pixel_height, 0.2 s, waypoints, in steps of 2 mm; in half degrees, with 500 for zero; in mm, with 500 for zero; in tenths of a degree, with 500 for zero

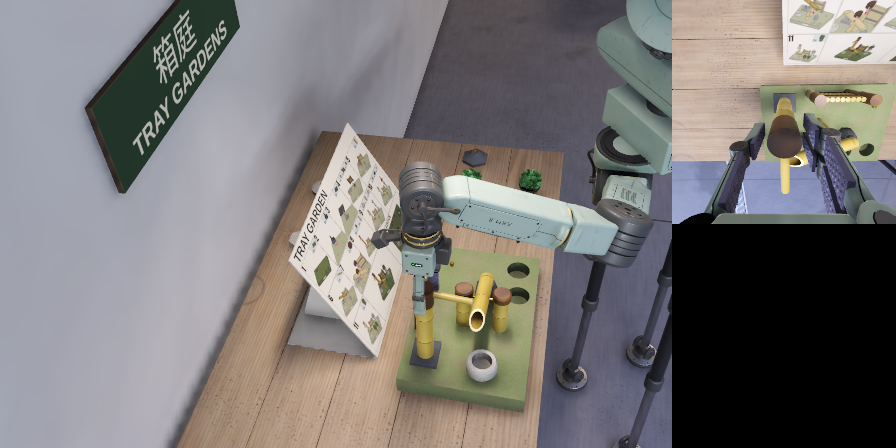R 57 1016 856, 0 100 0, 28 0 96, 48. Base. Camera 2091, -7 69 72, 100 10 0

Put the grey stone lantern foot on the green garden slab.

R422290541
